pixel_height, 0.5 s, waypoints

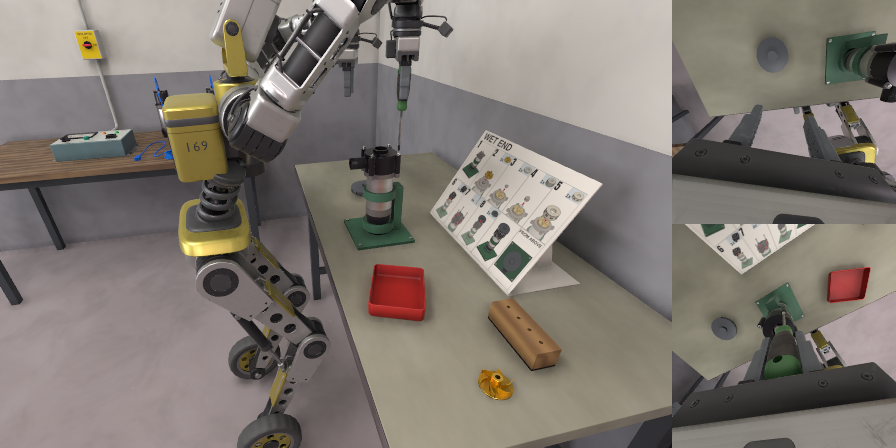R 158 158 920, 0 100 -1, -6 -1 -100, 32. L 36 197 1194, 0 100 -1, -14 0 -99, 58. Base. Camera 565, -1 49 87, 100 2 0

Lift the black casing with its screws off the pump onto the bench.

R402091407500582500490 L348090368 B500500500
